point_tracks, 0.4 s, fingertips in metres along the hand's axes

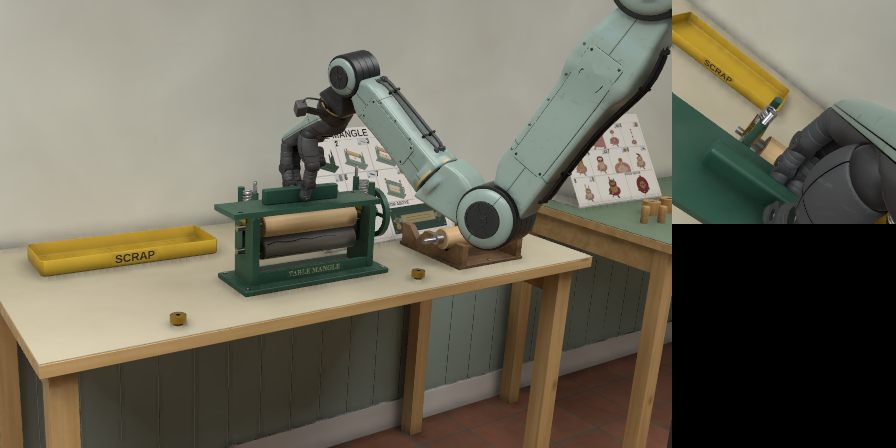R -65 -63 1477, -5 96 27, -55 -26 79, 10, tips 20 42 148, 30 71 150, 8 71 150, -13 51 67. Base. Camera 558, 5 -96 -27
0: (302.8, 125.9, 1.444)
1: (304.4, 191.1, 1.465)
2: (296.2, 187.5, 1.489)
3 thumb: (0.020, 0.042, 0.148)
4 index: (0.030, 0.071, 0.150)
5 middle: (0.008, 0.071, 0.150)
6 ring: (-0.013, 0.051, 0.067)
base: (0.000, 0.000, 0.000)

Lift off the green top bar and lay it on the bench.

0: (301.2, 174.9, 1.466)
1: (301.3, 237.8, 1.490)
2: (295.9, 234.9, 1.506)
3 thumb: (0.023, 0.072, 0.136)
4 index: (0.028, 0.057, 0.145)
5 middle: (0.007, 0.057, 0.144)
